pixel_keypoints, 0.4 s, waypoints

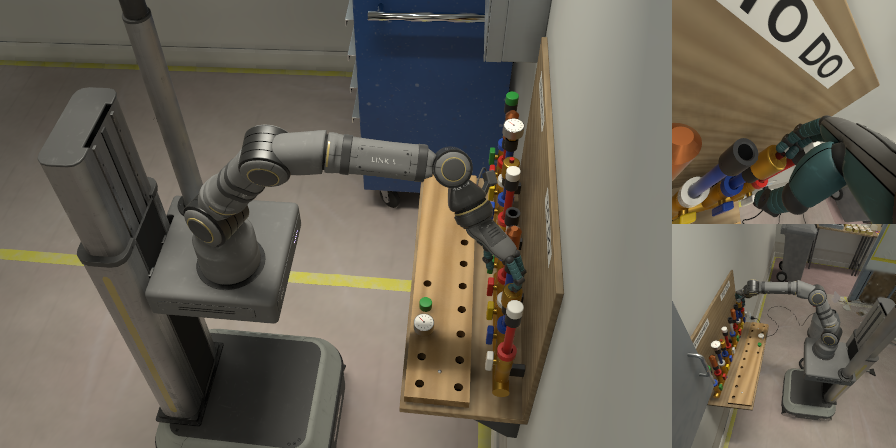R 289 88 1297, 15 72 68, 56 51 -66, 47, tips 13 10 105, 20 69 105, 6 71 103. Base. Camera 1348, -7 -65 -76

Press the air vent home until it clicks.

R668499492649552496678588496t500497500i499503500m498499507 B500500500
